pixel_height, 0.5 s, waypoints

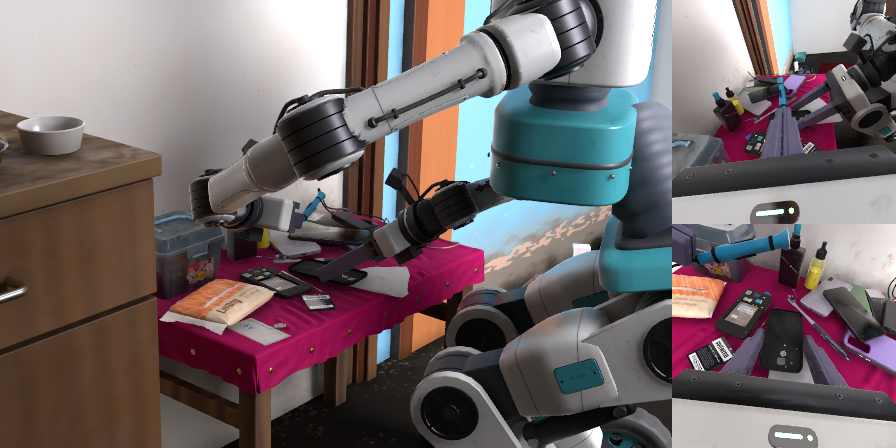R 18 682 1781, -70 58 43, 52 0 85, 68. L -55 571 1693, 41 38 83, 90 0 -44, 1. Base. Camera 706, 1 32 95, 100 -2 0

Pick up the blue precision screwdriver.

R336269018500501500515 L293219135500500500499
